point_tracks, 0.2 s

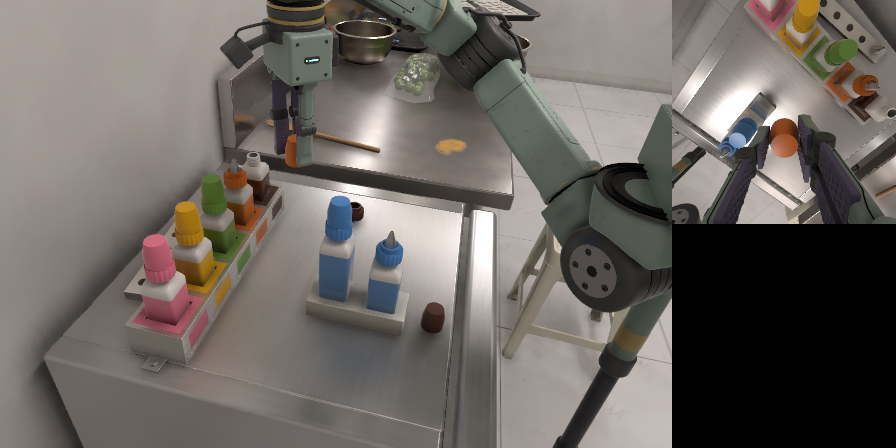R -49 -101 647, -3 81 58, -46 -53 71, 30. Base. Camera 538, 5 -81 -58
0: (295.4, 48.7, 0.578)
1: (304.7, 152.1, 0.629)
2: (288.9, 135.9, 0.665)
base: (0.000, 0.000, 0.000)

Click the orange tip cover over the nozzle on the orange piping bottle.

0: (265.7, 33.4, 0.604)
1: (272.3, 129.1, 0.667)
2: (265.4, 123.3, 0.681)
